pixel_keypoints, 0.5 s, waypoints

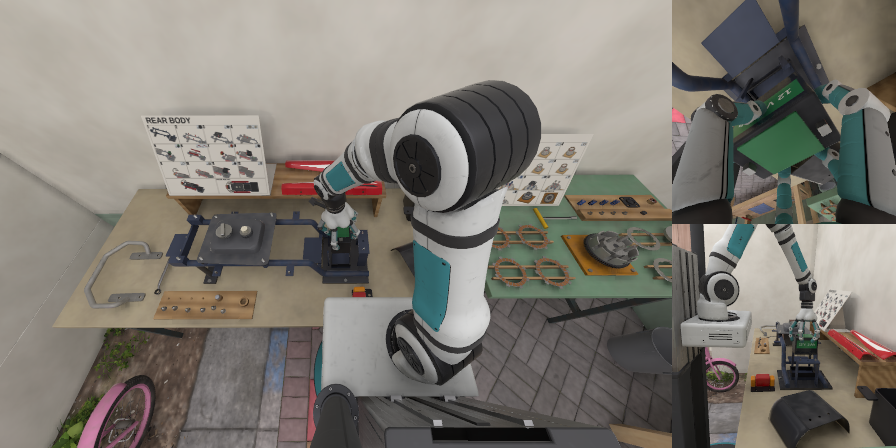R 21 25 809, 15 53 84, 99 -12 -10, 70, tips 0 -46 146, 62 -21 146, 25 34 146, -24 34 146, -60 -20 146. Base. Head 0 57. Camera 906, 0 -54 -84

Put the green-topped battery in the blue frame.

R501497573495523563515521565t500534486i451513486m495463484r507465485l549512485 B500500500
